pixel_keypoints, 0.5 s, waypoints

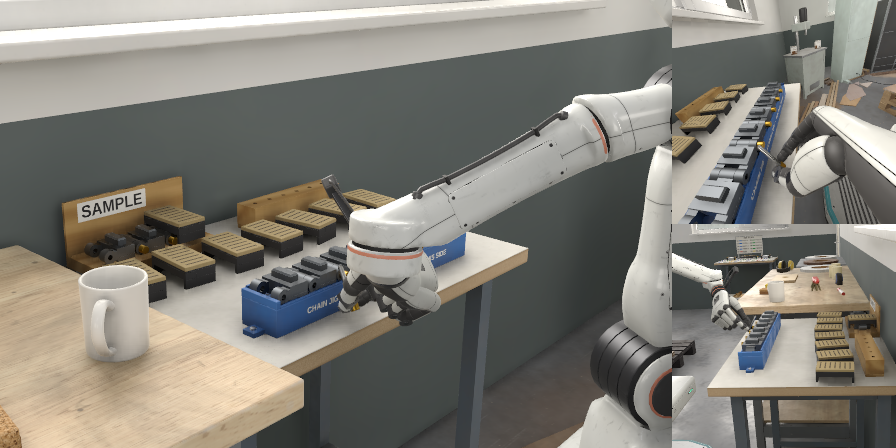R 31 114 1253, -47 52 72, 77 -17 62, 0, tips 22 51 175, 23 81 177, 9 64 89, -14 61 80, -31 59 72. Base. Camera 538, 2 -95 -32

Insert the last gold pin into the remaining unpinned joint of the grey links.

R549519497517613484525609482t500506498i501494498m500500500r500500500l501500500 B500500500
